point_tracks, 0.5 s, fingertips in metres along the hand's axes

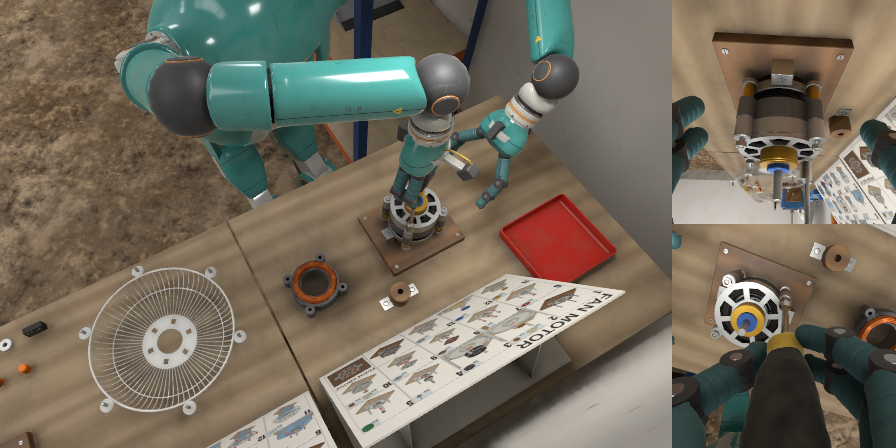R 132 -58 803, 3 47 88, -62 70 -35, 15, tips 0 -17 145, 12 15 146, -12 16 146. L 246 -90 951, -48 64 60, 48 77 -43, 105, tips 0 61 146, 12 -60 147, -12 -61 147. Base. Camera 930, -3 -47 -88
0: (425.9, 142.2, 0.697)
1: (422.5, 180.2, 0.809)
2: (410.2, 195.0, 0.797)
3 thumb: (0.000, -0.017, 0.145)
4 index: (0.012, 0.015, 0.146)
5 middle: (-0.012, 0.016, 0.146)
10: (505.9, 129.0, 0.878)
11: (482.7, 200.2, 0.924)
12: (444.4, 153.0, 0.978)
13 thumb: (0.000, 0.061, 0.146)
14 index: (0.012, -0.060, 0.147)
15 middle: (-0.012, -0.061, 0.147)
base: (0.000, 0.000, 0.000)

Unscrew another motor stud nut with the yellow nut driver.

0: (425.3, 143.2, 0.696)
1: (412.4, 183.5, 0.806)
2: (419.1, 193.0, 0.798)
3 thumb: (0.000, 0.007, 0.134)
4 index: (0.012, -0.002, 0.138)
5 middle: (-0.012, -0.002, 0.139)
10: (505.8, 129.0, 0.878)
11: (482.7, 200.4, 0.924)
12: (444.2, 153.0, 0.978)
13 thumb: (0.000, 0.062, 0.146)
14 index: (0.012, -0.061, 0.147)
